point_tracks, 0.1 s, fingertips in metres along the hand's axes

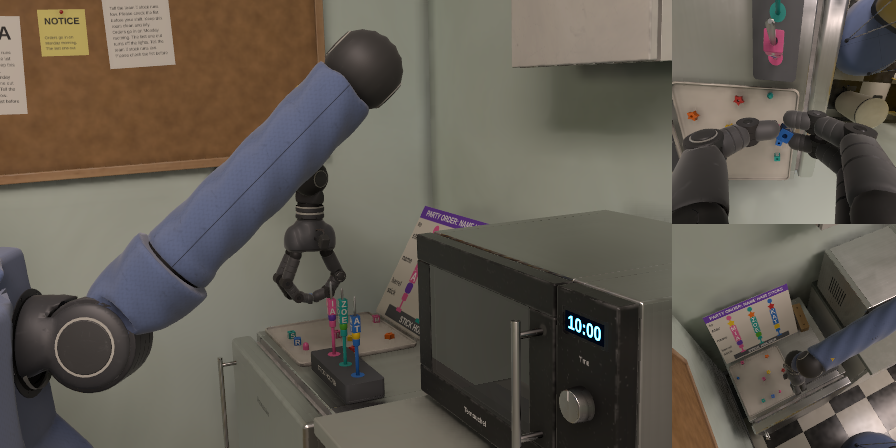R -55 163 1686, 0 99 16, -93 6 -36, 6, tips 0 -16 159, 15 8 159, -15 16 160. Base. Camera 597, -5 -98 -18
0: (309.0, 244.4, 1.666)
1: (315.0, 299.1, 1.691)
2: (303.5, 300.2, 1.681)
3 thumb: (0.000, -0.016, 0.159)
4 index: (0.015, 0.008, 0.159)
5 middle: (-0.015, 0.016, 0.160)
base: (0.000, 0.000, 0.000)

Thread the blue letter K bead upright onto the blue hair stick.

0: (312.7, 223.6, 1.631)
1: (317.5, 280.0, 1.654)
2: (308.9, 281.0, 1.645)
3 thumb: (0.000, -0.014, 0.158)
5 middle: (-0.015, 0.013, 0.159)
